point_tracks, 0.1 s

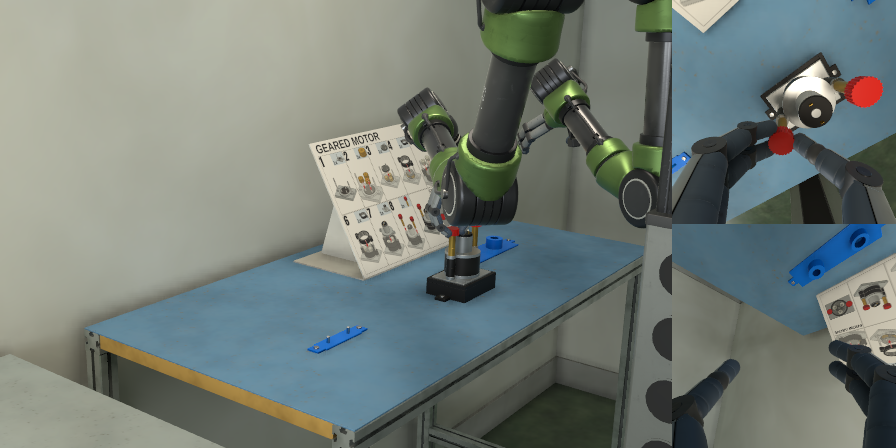R 454 -176 2075, -14 46 88, -97 12 -21, 89, tips 0 -54 145, 12 53 147, -12 53 147. L 227 8 1863, -2 96 27, 98 -4 20, 14, tips 0 16 143, 12 -15 146, -12 -15 145. Base. Camera 646, 1 -96 -27
0: (566.4, 109.3, 1.970)
1: (570.4, 138.2, 2.087)
2: (523.2, 143.2, 2.064)
3: (0.000, -0.054, 0.145)
4: (0.012, 0.053, 0.147)
5: (-0.012, 0.053, 0.147)
10: (456.0, 166.4, 1.831)
11: (461.3, 227.0, 1.867)
12: (444.5, 227.7, 1.860)
13: (0.000, 0.016, 0.143)
14: (0.012, -0.015, 0.146)
15: (-0.012, -0.015, 0.145)
base: (0.000, 0.000, 0.000)

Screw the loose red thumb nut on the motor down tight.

0: (566.4, 109.2, 1.969)
1: (570.5, 138.1, 2.086)
2: (523.2, 143.1, 2.063)
5: (-0.012, 0.054, 0.147)
10: (456.2, 166.3, 1.830)
11: (458.3, 227.6, 1.861)
12: (447.7, 227.1, 1.864)
13: (0.000, -0.002, 0.135)
14: (0.012, 0.000, 0.139)
15: (-0.012, 0.000, 0.140)
